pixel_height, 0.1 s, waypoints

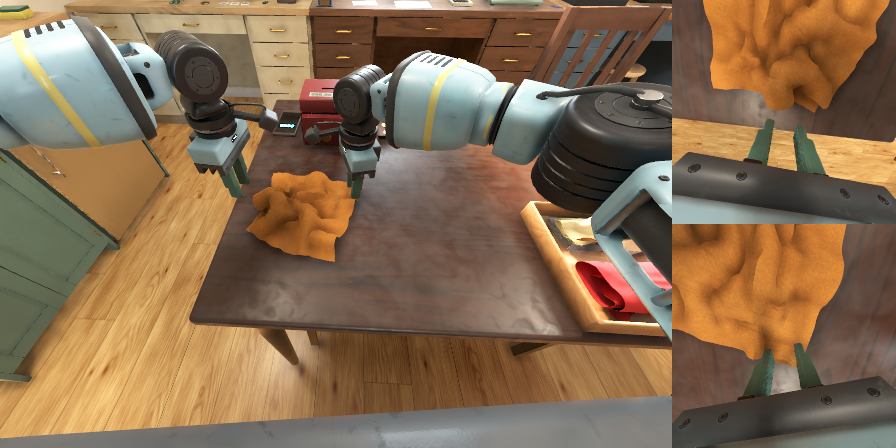R 40 400 417, 0 100 0, -21 0 98, 28. L -189 341 363, 0 100 0, -15 0 -99, 28. Base. Head -3 52. Camera 421, 0 79 61, 100 0 0

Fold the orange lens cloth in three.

R353180042500499500500 L238187078500504500500 B500500500
